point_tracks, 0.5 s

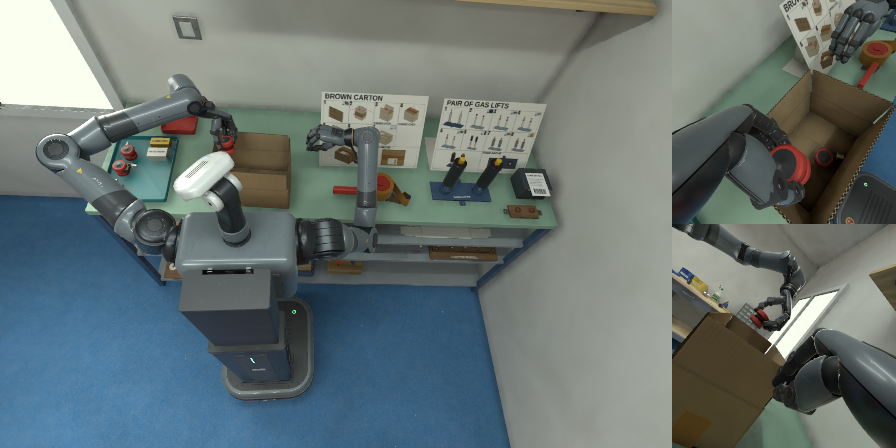R -91 -279 1329, -70 27 66, -70 -43 -56, 0, tips 17 40 123, 24 52 124, 6 50 124, -13 51 121. L -371 -278 1233, 7 83 55, -43 52 -74, 43, tips 17 -14 124, 26 -71 125, 6 -75 124, -15 -71 121. Base. Camera 2044, 8 -50 -86
0: (332.8, 131.9, 1.249)
1: (312.0, 147.8, 1.335)
2: (307.9, 144.8, 1.323)
3: (0.017, 0.040, 0.123)
4: (0.024, 0.052, 0.124)
5: (0.006, 0.050, 0.124)
6: (-0.013, 0.051, 0.121)
10: (216.5, 104.8, 1.167)
11: (219.2, 144.0, 1.210)
12: (231.2, 137.5, 1.256)
13: (0.017, -0.014, 0.124)
14: (0.026, -0.071, 0.125)
15: (0.006, -0.075, 0.124)
16: (-0.015, -0.071, 0.121)
base: (0.000, 0.000, 0.000)

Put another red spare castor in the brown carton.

0: (332.9, 132.0, 1.249)
1: (312.0, 147.9, 1.334)
2: (308.0, 144.8, 1.323)
3: (0.017, 0.043, 0.123)
4: (0.024, 0.049, 0.124)
5: (0.006, 0.049, 0.124)
10: (253.7, 112.1, 1.173)
11: (257.9, 150.2, 1.219)
12: (265.2, 144.9, 1.255)
13: (0.018, -0.031, 0.121)
14: (0.025, -0.061, 0.123)
15: (0.006, -0.071, 0.123)
16: (-0.015, -0.067, 0.121)
